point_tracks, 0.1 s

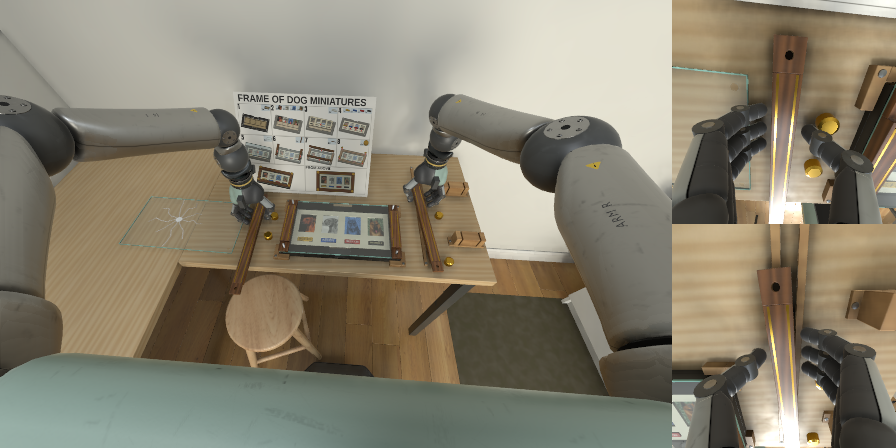R 274 -84 821, -1 59 81, 100 0 1, 40, tips 0 -30 145, 23 27 146, 0 28 146, -23 28 146. L -247 -27 789, 0 58 82, 100 5 -4, 40, tips 0 30 145, 23 -28 146, 0 -28 146, -23 -28 146. Base. Head 4 54. Camera 646, 0 -58 -82
0: (430.9, 169.3, 0.724)
1: (410.1, 197.3, 0.821)
2: (428.5, 197.3, 0.822)
3: (0.000, -0.030, 0.145)
4: (0.023, 0.027, 0.146)
5: (0.000, 0.028, 0.146)
6: (-0.023, 0.028, 0.146)
10: (244.6, 187.8, 0.691)
11: (265.4, 214.8, 0.788)
12: (246.6, 213.9, 0.790)
13: (0.000, 0.030, 0.145)
14: (0.023, -0.028, 0.146)
15: (0.000, -0.028, 0.146)
16: (-0.023, -0.028, 0.146)
base: (0.000, 0.000, 0.000)
head: (0.070, 0.951)

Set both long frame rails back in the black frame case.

0: (430.9, 169.2, 0.724)
1: (410.0, 197.2, 0.821)
2: (428.5, 197.2, 0.822)
3: (0.000, -0.030, 0.144)
4: (0.023, 0.026, 0.146)
6: (-0.023, 0.027, 0.146)
10: (244.5, 187.8, 0.691)
11: (265.0, 214.7, 0.788)
12: (246.8, 214.0, 0.790)
13: (0.000, 0.028, 0.145)
14: (0.023, -0.027, 0.146)
15: (0.000, -0.027, 0.146)
16: (-0.023, -0.027, 0.146)
head: (0.068, 0.950)
